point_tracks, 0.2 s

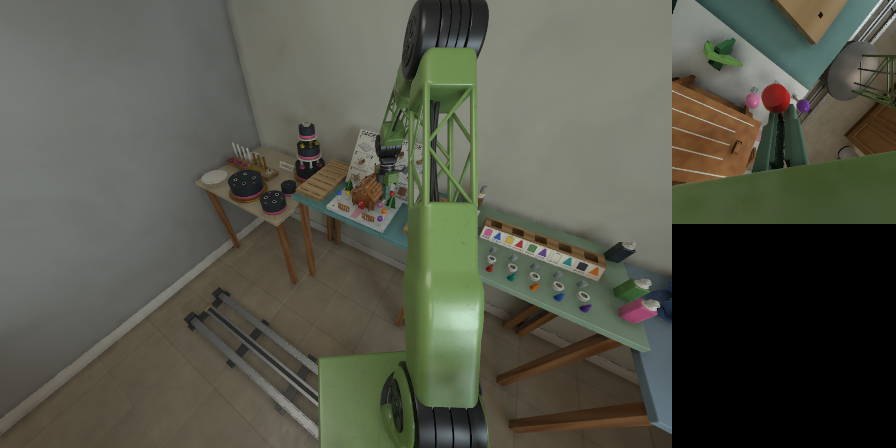R 227 -111 1020, 8 84 53, 33 48 -81, 5. Base. Camera 1633, 0 -70 -71
0: (385.8, 173.3, 0.957)
1: (383.4, 197.6, 1.030)
2: (386.2, 199.7, 1.010)
base: (0.000, 0.000, 0.000)

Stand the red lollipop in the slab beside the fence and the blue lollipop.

0: (374.9, 172.4, 0.948)
1: (376.6, 196.8, 1.019)
2: (378.2, 198.5, 1.002)
